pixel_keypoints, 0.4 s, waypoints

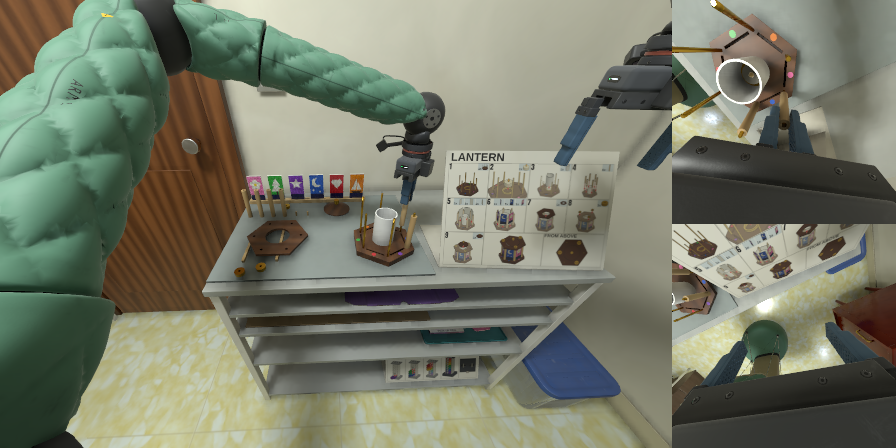R 429 -103 356, 0 81 58, 99 9 -14, 110. L 194 -71 614, 1 81 58, 61 -47 64, 14. Base. Camera 448, 0 -81 -59

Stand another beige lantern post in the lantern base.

R833264499722398500815405500 L576410525570468518565475528 B499500500
